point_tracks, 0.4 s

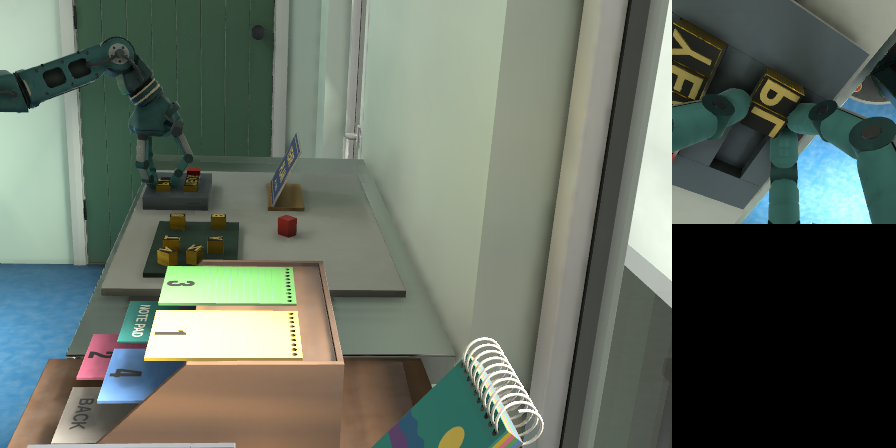R -343 -85 1624, -5 94 33, -99 -1 -12, 19, tips 0 -32 152, 9 5 152, -9 5 152. Camera 517, 5 -94 -33
0: (154.4, 117.0, 1.584)
1: (166.0, 178.8, 1.626)
2: (145.4, 178.5, 1.621)
3: (0.000, -0.032, 0.152)
4: (0.009, 0.005, 0.152)
5: (-0.009, 0.005, 0.152)

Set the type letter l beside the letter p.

0: (154.5, 117.0, 1.584)
1: (172.5, 178.9, 1.628)
2: (138.9, 178.4, 1.620)
3: (0.000, -0.049, 0.151)
4: (0.016, 0.009, 0.152)
5: (-0.019, 0.011, 0.152)
